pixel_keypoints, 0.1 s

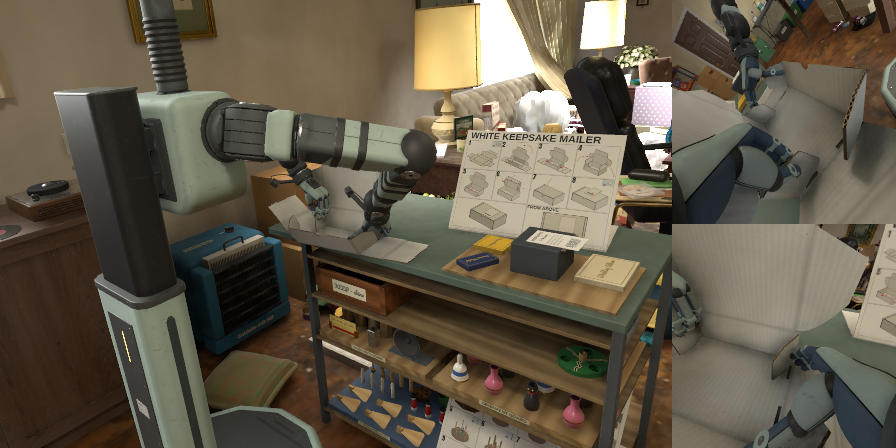R 81 29 1407, -46 63 63, 69 -19 70, 81, tips 13 -24 96, 18 102 96, 3 103 97, -10 103 94. L -53 -23 1547, 12 91 40, -79 -16 59, 0, tips 14 -32 104, 18 -43 105, 5 -41 105, -11 -39 101. Base. Camera 1283, -9 -93 -35

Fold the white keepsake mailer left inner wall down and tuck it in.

R551472499516518500539507500t500500500i500499501m500500501r500499500 L477432500479486500484488500t500476489i498515492m500505497r501501500 B500500500
